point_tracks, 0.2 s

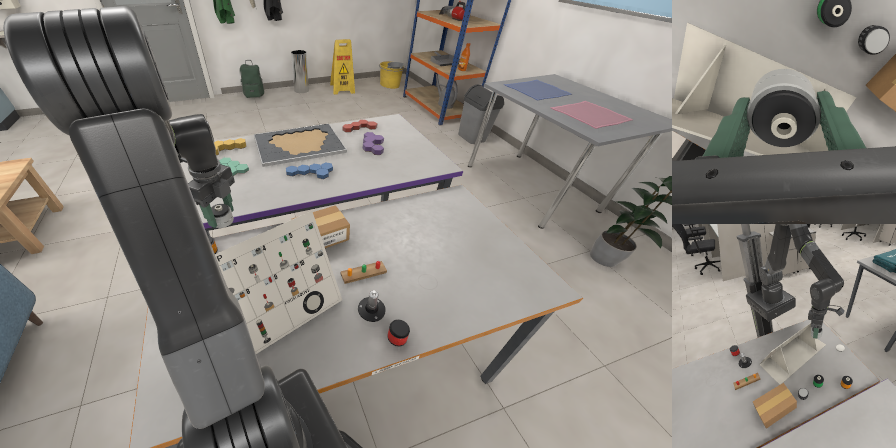R -299 -25 805, 0 73 69, 42 -62 66, 55. Base. Head -31 43. Camera 835, 0 -73 -68
0: (206.8, 175.1, 0.723)
1: (209.9, 222.5, 0.781)
2: (229.2, 205.1, 0.830)
base: (0.000, 0.000, 0.000)
head: (-0.550, 0.750)

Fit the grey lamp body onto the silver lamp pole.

0: (226.0, 173.9, 0.703)
1: (229.7, 222.9, 0.760)
2: (244.3, 205.2, 0.810)
